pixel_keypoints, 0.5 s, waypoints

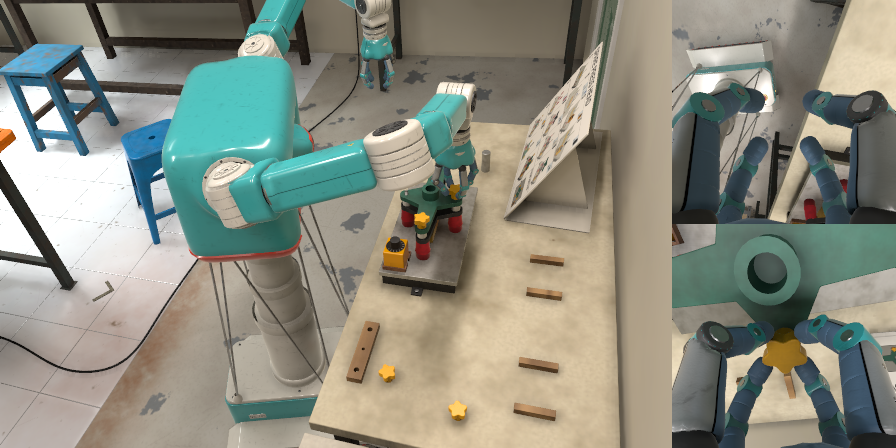R 258 -78 1291, 12 76 64, 95 -27 14, 26, tips 0 -19 123, 19 0 123, 0 21 123, -22 0 123. L 114 -383 1587, 12 75 65, 76 -49 43, 41, tips 0 27 123, 27 0 123, 0 -27 123, -27 0 124. Base. Camera 983, -13 -74 -66

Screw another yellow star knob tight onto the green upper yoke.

R617375501610446505623445498t500506498i491499496m501492497r508499497 L538221500550278501532293499t500500501i501500500m500500500r500500500
